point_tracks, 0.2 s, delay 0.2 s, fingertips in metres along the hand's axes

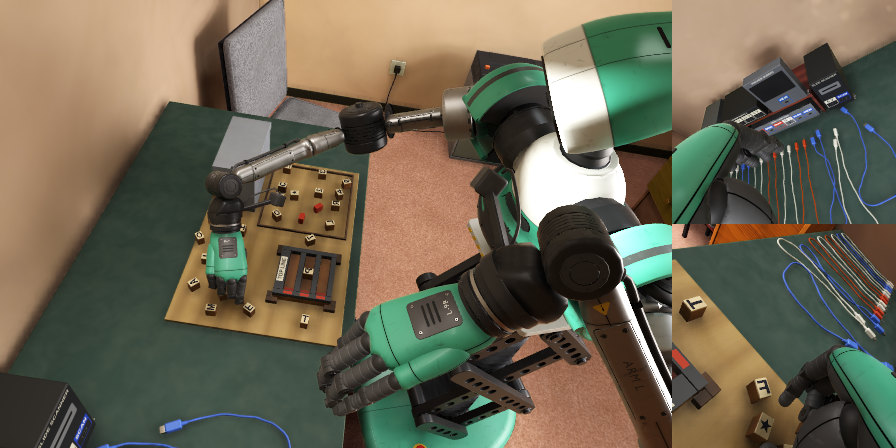R -202 133 995, -12 66 74, 18 75 -64, 21, tips 15 21 124, 15 72 125, 6 43 74, -10 40 66, -21 39 60. L 50 143 492, -12 66 74, 98 -6 21, 96, tips 15 12 123, 21 -106 124, 4 -106 125, -13 -107 122, -28 -104 102. Base. Camera 902, 12 -66 -74
0: (234.4, 251.6, 0.907)
1: (235.9, 279.6, 1.009)
2: (236.9, 296.4, 0.982)
3 thumb: (0.015, 0.021, 0.124)
4 index: (0.015, 0.072, 0.125)
5 middle: (0.006, 0.043, 0.074)
6 ring: (-0.010, 0.040, 0.066)
7 little: (-0.021, 0.039, 0.060)
10: (412.8, 300.1, 0.403)
11: (437.8, 357.5, 0.504)
12: (328.5, 371.7, 0.480)
13 thumb: (0.015, 0.012, 0.123)
14 index: (0.021, -0.106, 0.124)
15 middle: (0.004, -0.106, 0.125)
16 ring: (-0.013, -0.107, 0.122)
17 little: (-0.028, -0.104, 0.102)
base: (0.000, 0.000, 0.000)

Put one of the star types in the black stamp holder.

0: (235.1, 256.9, 0.920)
1: (236.5, 285.8, 1.019)
2: (237.6, 299.0, 0.998)
3 thumb: (0.015, 0.028, 0.124)
4 index: (0.015, 0.066, 0.125)
5 middle: (0.006, 0.044, 0.075)
6 ring: (-0.010, 0.040, 0.065)
10: (413.0, 299.9, 0.403)
11: (438.0, 357.4, 0.504)
12: (328.7, 371.5, 0.480)
